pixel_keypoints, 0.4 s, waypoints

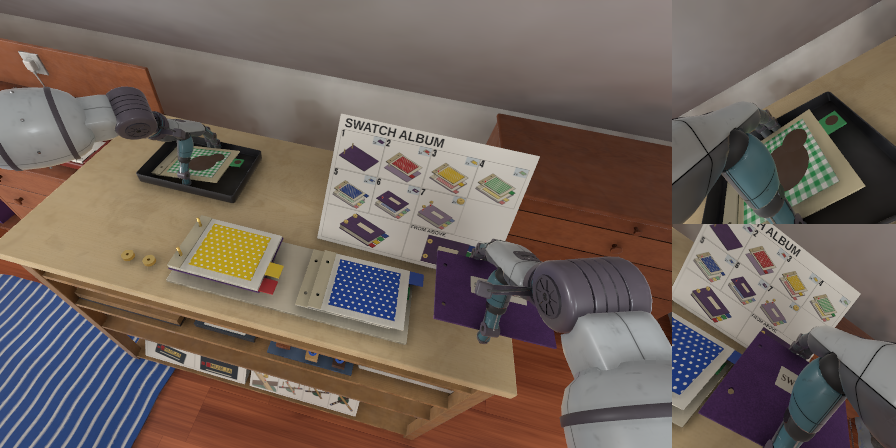R 270 130 620, -7 64 77, 23 -74 64, 119, tips 22 -24 145, 30 140 147, 6 136 151. L -381 -172 948, 3 65 76, -23 74 -63, 119, tips 21 22 146, 30 -141 147, 6 -141 149. Base. Camera 672, 7 -63 -77

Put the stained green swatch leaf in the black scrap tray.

R674549499t498504501i499488504m500494501 L350352498t499503498i500498498m500498498 B500500500
